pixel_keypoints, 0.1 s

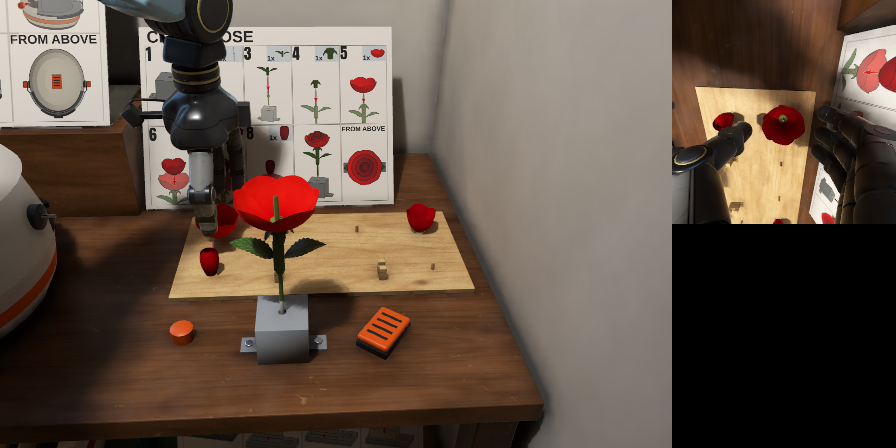R -183 -37 794, -2 82 58, -5 -58 82, 85, tips 0 -56 176, 30 52 178, 0 53 178, -30 52 178. Base. Camera 482, 1 -83 -55

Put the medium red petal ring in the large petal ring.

R369371515375506518383452509t500503500i500497500m500497500r500497500 B500500500
